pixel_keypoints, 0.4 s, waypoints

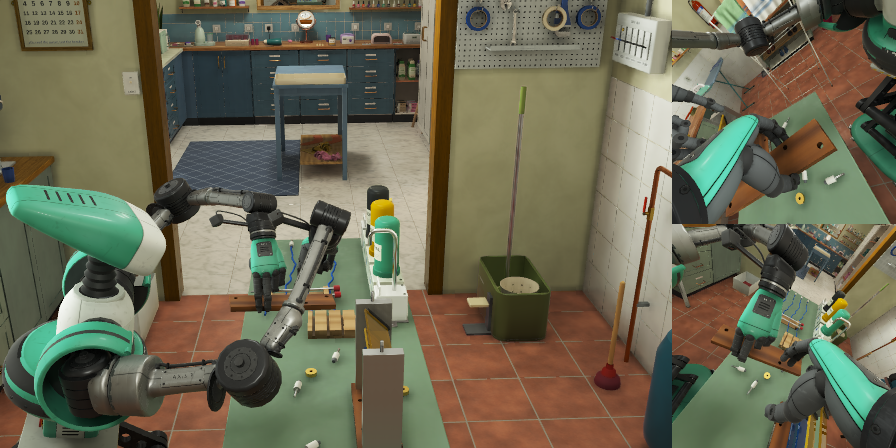R -68 127 1506, -20 92 35, -4 -36 93, 70, tips 15 4 125, 24 89 125, 6 89 125, -10 40 66, -22 39 60. L -168 172 1605, 1 93 37, -20 -37 91, 48, tips 15 -14 124, 24 -78 125, 6 -78 126, -11 -42 56, -22 -42 51. Base. Camera 984, -1 -93 -37

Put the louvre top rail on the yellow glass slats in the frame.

R478511500467602498468573502t500500500i500499500m500500500r500500501l501500501 L421534476424599473423616480t502473494i499514498m500514496r500500500l501501500 B500500500
